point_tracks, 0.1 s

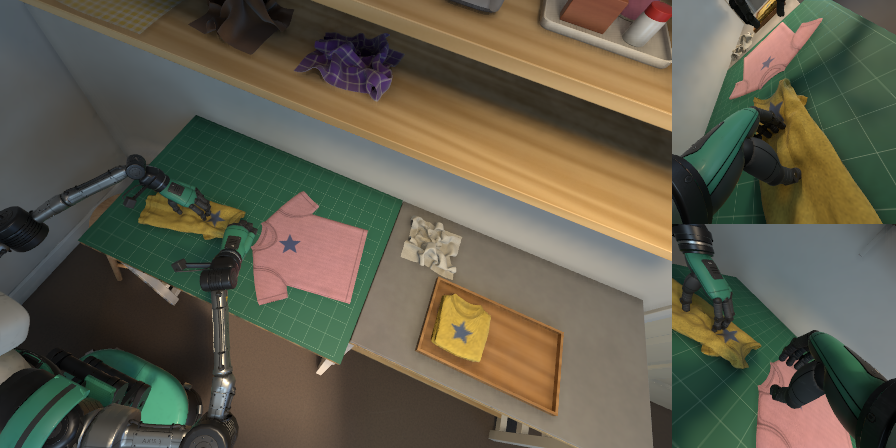R -279 51 946, -8 16 98, 12 -98 17, 40, tips 15 20 124, 21 75 125, 4 74 125, -13 75 122, -27 77 109. L -478 -34 1089, -8 48 87, -98 -19 1, 70, tips 15 -9 125, 20 -93 126, 4 -95 125, -13 -92 122, -27 -90 109. Base. Camera 1007, 12 -48 -87
0: (227.6, 235.5, 0.828)
1: (235.6, 251.0, 0.941)
2: (239.3, 230.4, 0.951)
3: (0.015, 0.020, 0.124)
4: (0.021, 0.075, 0.125)
5: (0.004, 0.074, 0.125)
6: (-0.013, 0.075, 0.122)
7: (-0.027, 0.077, 0.109)
10: (177.9, 192.3, 0.985)
11: (176.6, 210.1, 1.090)
12: (203.3, 215.4, 1.089)
13: (0.015, -0.009, 0.125)
14: (0.020, -0.093, 0.126)
15: (0.004, -0.095, 0.125)
16: (-0.013, -0.092, 0.122)
17: (-0.027, -0.090, 0.109)
base: (0.000, 0.000, 0.000)

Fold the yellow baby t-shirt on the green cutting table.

0: (227.7, 235.2, 0.828)
1: (235.7, 250.9, 0.941)
2: (239.4, 230.2, 0.951)
3: (0.015, 0.019, 0.124)
5: (0.004, 0.075, 0.125)
10: (177.8, 192.5, 0.988)
11: (182.1, 211.6, 1.093)
12: (196.7, 214.5, 1.093)
13: (0.017, -0.037, 0.121)
14: (0.020, -0.074, 0.126)
15: (0.004, -0.083, 0.125)
16: (-0.013, -0.087, 0.122)
17: (-0.028, -0.088, 0.109)
